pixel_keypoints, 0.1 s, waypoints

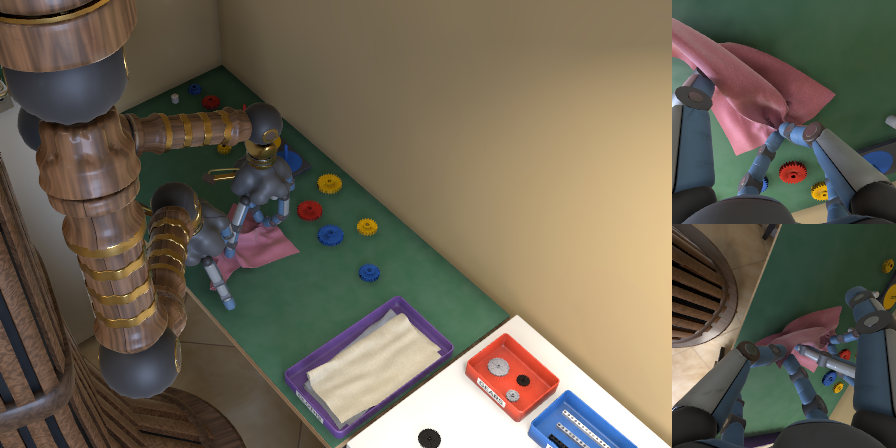R -260 52 1840, 7 30 95, 92 -40 6, 0, tips 0 -9 177, 115 0 177, -1 10 178, -123 0 175. L -164 -15 1982, -7 64 76, -85 -44 29, 0, tips 0 4 177, 115 0 177, 0 -15 177, -116 0 177. Base. Camera 2297, 3 -66 -75

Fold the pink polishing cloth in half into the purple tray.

R359511500t500509495i500500500m501485491r494500495 L425430498422483498429488498t500490494i500500500m500516491r500500500 B500500500
